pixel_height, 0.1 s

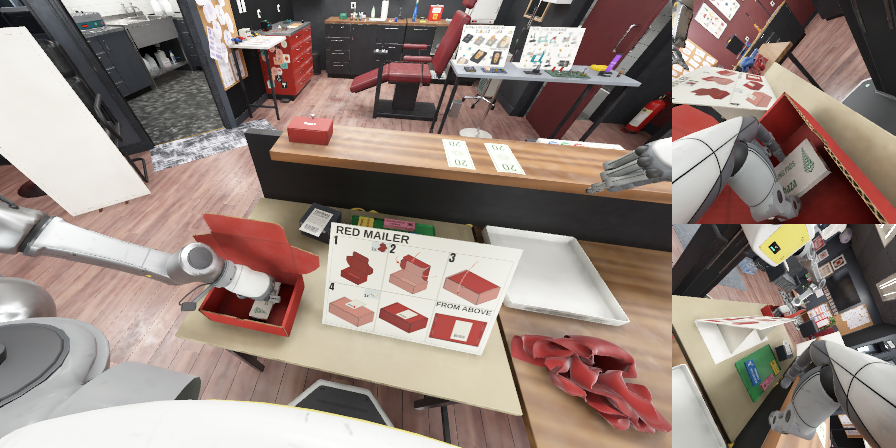R 572 304 372, -10 91 41, -99 -6 -11, 22, tips 14 24 134, 16 78 135, 7 47 81, -11 43 72. L -202 625 272, 4 98 21, -99 1 17, 34, tips 13 -14 134, 17 -80 135, 7 -48 68, -11 -47 60. Base. Head 10 48. Camera 660, 0 75 67, 100 0 0

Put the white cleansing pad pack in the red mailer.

R606188357500500500501t500500500i500500500m500500500r500500500 L266299021500500500485t501488498i501510498m500500500r500500500 B500500500
